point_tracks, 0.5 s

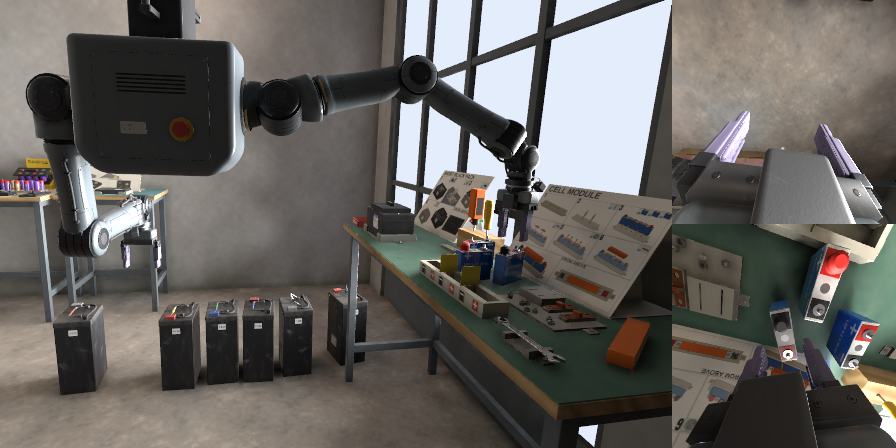R 488 30 1111, -3 98 19, -61 -17 77, 52. L -682 139 1415, -3 98 19, 100 2 7, 94. Base. Camera 1175, 3 -98 -19
0: (516.8, 190.4, 1.088)
1: (524.4, 236.2, 1.083)
2: (499.7, 231.3, 1.139)
10: (139.2, 229.2, 1.392)
11: (157.8, 262.8, 1.419)
12: (124.3, 262.4, 1.411)
base: (0.000, 0.000, 0.000)

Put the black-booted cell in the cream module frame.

0: (514.4, 209.4, 1.102)
1: (521.8, 254.9, 1.095)
2: (497.4, 249.2, 1.151)
10: (139.2, 229.2, 1.392)
11: (157.8, 262.9, 1.419)
12: (124.3, 262.4, 1.410)
